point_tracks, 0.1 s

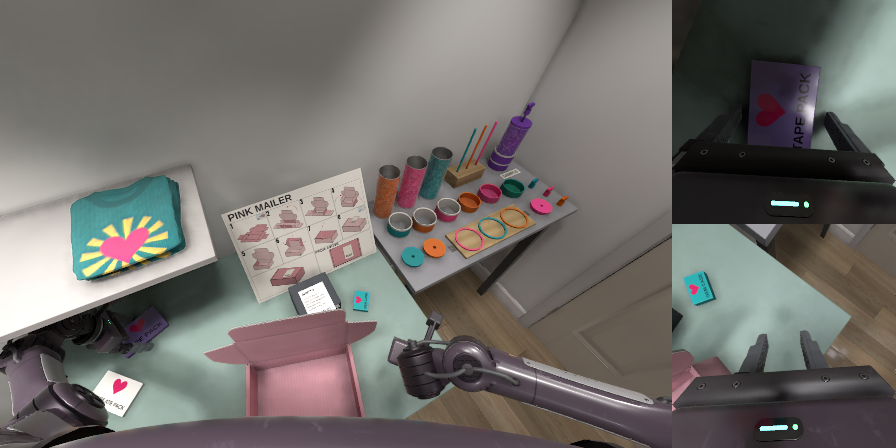R 186 301 667, 21 28 94, 92 27 -29, 42. L -560 306 801, 21 40 89, 76 51 -40, 110. Base. Camera 835, 0 -62 -78
0: (417.0, 360.1, 0.554)
1: (401.0, 346.1, 0.676)
2: (427.6, 356.7, 0.658)
10: (95.2, 328.9, 0.694)
11: (147.7, 347.3, 0.775)
12: (125.6, 316.9, 0.827)
base: (0.000, 0.000, 0.000)

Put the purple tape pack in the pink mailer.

0: (417.1, 360.3, 0.554)
1: (401.0, 346.1, 0.676)
2: (427.6, 356.8, 0.658)
10: (95.0, 328.7, 0.693)
11: (144.7, 343.7, 0.780)
12: (128.1, 320.0, 0.821)
